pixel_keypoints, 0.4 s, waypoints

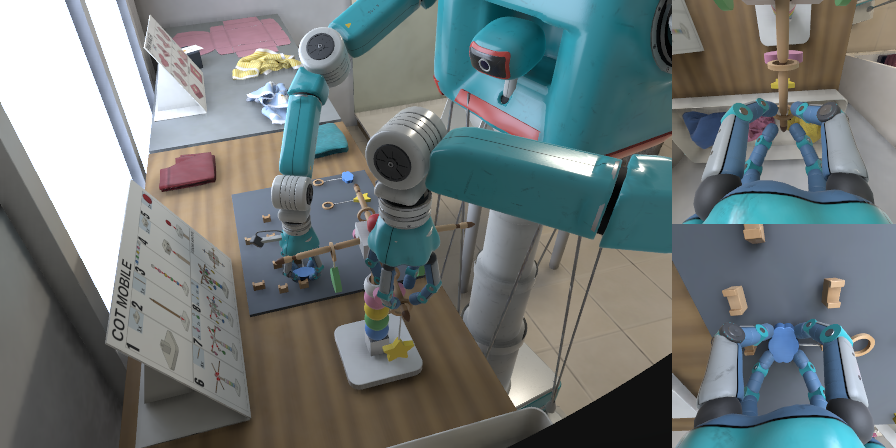R -73 106 1085, 6 78 62, 57 -54 62, 33, tips 0 -23 122, 23 0 122, 0 23 122, -25 0 122. L 87 88 639, 6 79 62, 56 -54 63, 24, tips 0 19 123, 18 0 123, 0 -19 123, -18 0 123. Base. Camera 771, -6 -78 -62

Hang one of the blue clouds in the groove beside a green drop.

R459484477460557482471542474t500507498i489500496m500489496r512500496 L567442480570543483555570487i500500500m500500500r500500500
